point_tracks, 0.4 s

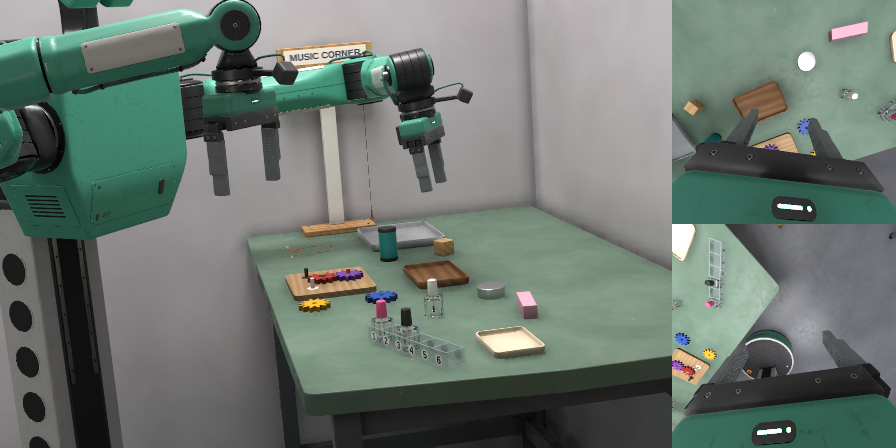R -121 -62 1388, 8 98 19, -51 21 -84, 110. L 180 -80 1867, 22 96 16, -40 24 -89, 74. Camera 502, -8 -98 -19
0: (238.3, 90.7, 1.365)
1: (273.4, 170.4, 1.442)
2: (218.4, 186.4, 1.333)
10: (418.4, 116.5, 1.848)
11: (424.1, 185.0, 1.826)
12: (439.8, 174.8, 1.909)

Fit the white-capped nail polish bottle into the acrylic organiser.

0: (237.8, 91.2, 1.364)
1: (273.0, 170.8, 1.442)
2: (218.0, 186.9, 1.333)
10: (397.9, 149.3, 1.766)
11: (426.0, 214.3, 1.749)
12: (430.4, 205.3, 1.814)
